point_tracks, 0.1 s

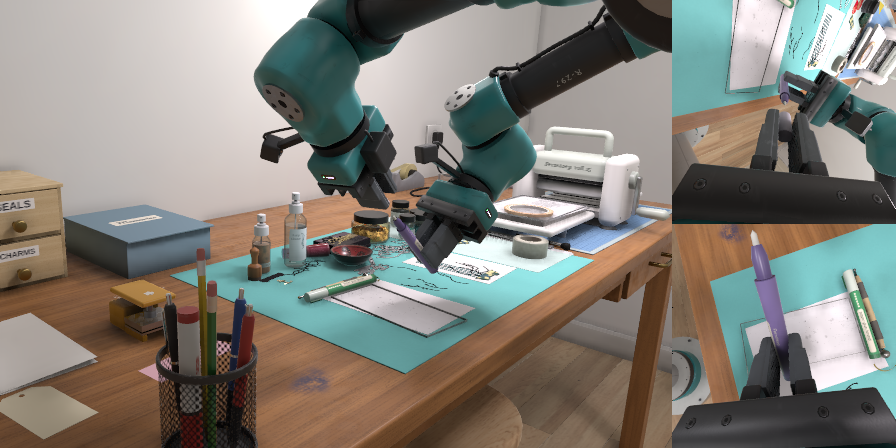R 126 39 830, -60 77 -22, -61 -27 75, 13. L 49 -40 733, 43 58 70, 42 -81 41, 14. Camera 322, 3 -97 -24
0: (473.4, 185.8, 0.856)
1: (434.3, 254.7, 0.818)
2: (417.0, 247.5, 0.842)
10: (333.2, 122.3, 0.649)
11: (380.5, 179.8, 0.740)
12: (369.5, 201.6, 0.726)

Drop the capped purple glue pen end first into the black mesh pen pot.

0: (472.7, 184.7, 0.855)
1: (432.3, 253.1, 0.818)
2: (417.7, 247.1, 0.839)
10: (333.9, 124.0, 0.651)
11: (380.3, 182.8, 0.740)
12: (371.1, 201.2, 0.728)
